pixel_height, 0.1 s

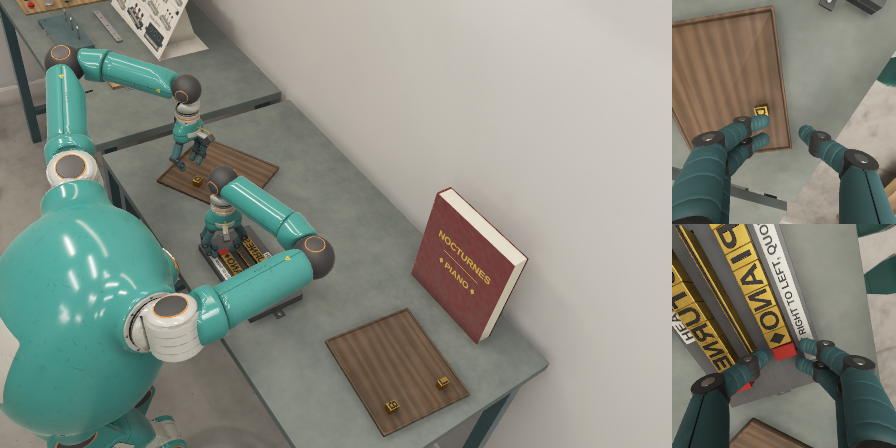R -127 1295 1148, 1 100 1, -96 1 -27, 29, tips 0 -24 146, 12 24 147, -12 20 146. L -246 1211 1373, -1 100 0, -57 0 -82, 31, tips 0 25 145, 12 -24 147, -12 -23 147. Base. Camera 1336, 9 71 70, 99 -12 0

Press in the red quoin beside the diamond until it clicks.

R223247042500500500502t500499500i500501500m500503501 L188161125500500500501t500500500i500500500m500500500 B500500500
